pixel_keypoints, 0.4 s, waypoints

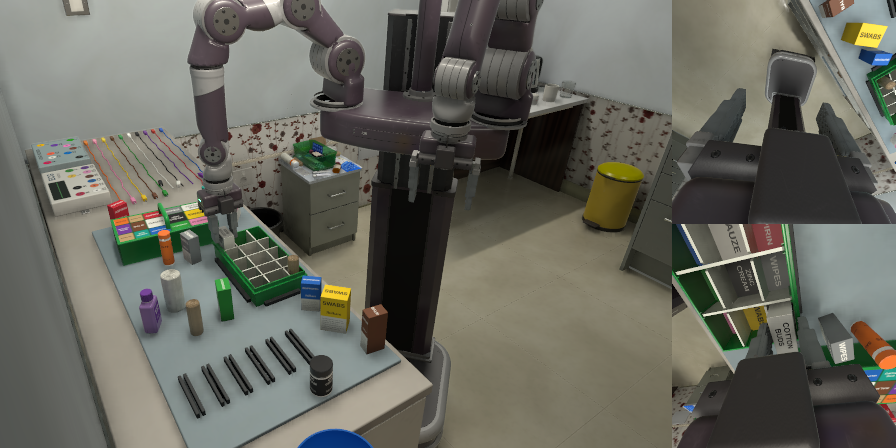R -276 25 1198, -1 87 50, -83 27 -49, 36. L 199 -50 925, -2 86 51, -96 -16 24, 94. Base. Camera 718, 2 -86 -50

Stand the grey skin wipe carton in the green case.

R378422480395486481373495480 L611370500573453500633466500 B500500500
